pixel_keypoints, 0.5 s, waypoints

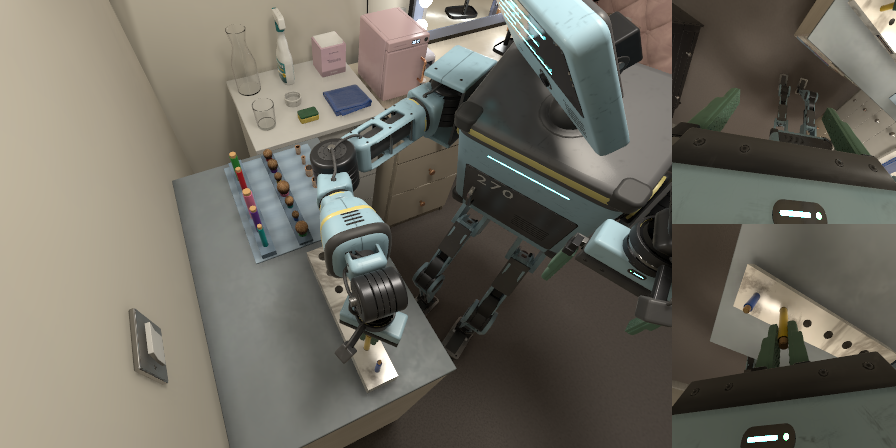R 67 226 703, 1 58 82, -91 -33 24, 12. L 367 105 502, 1 58 82, -73 -56 40, 110. Base. Camera 818, -1 -58 -82

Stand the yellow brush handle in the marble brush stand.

R536642539535675536527669532 B500500500
